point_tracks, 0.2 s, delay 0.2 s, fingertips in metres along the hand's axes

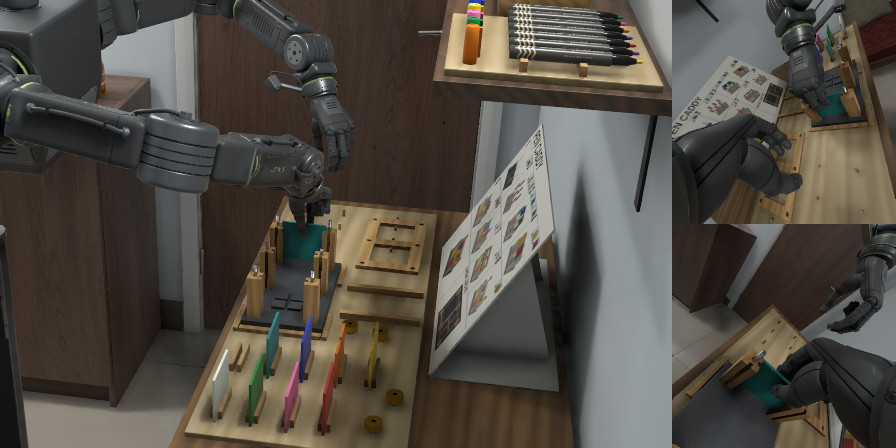R -54 11 1734, 3 88 48, 17 -48 86, 0, tips 13 33 104, 20 45 105, 6 46 105, -8 36 47, -18 35 43. L -16 -112 1830, -4 90 44, -52 -40 76, 32, tips 13 -17 104, 20 -61 105, 5 -62 106, -9 -34 55, -18 -32 50. Base. Camera 868, 4 -90 -44
0: (300.4, 166.0, 1.676)
1: (302.4, 232.1, 1.725)
2: (304.7, 226.4, 1.743)
3 thumb: (0.013, 0.033, 0.104)
4 index: (0.020, 0.045, 0.105)
5 middle: (0.006, 0.046, 0.105)
6 ring: (-0.008, 0.036, 0.047)
7 little: (-0.018, 0.035, 0.043)
10: (328.4, 97.9, 1.778)
11: (318.6, 155.9, 1.850)
12: (333.4, 166.0, 1.811)
13 thumb: (0.013, -0.017, 0.104)
14 index: (0.020, -0.061, 0.105)
15 middle: (0.005, -0.062, 0.106)
16 ring: (-0.009, -0.034, 0.055)
17 little: (-0.018, -0.032, 0.050)
base: (0.000, 0.000, 0.000)

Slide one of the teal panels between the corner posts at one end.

0: (300.0, 172.8, 1.682)
1: (301.6, 239.1, 1.729)
2: (304.5, 232.0, 1.751)
3 thumb: (0.013, 0.030, 0.105)
4 index: (0.020, 0.048, 0.106)
5 middle: (0.006, 0.048, 0.105)
6 ring: (-0.009, 0.035, 0.047)
13 thumb: (0.012, -0.016, 0.104)
17 little: (-0.018, -0.033, 0.049)
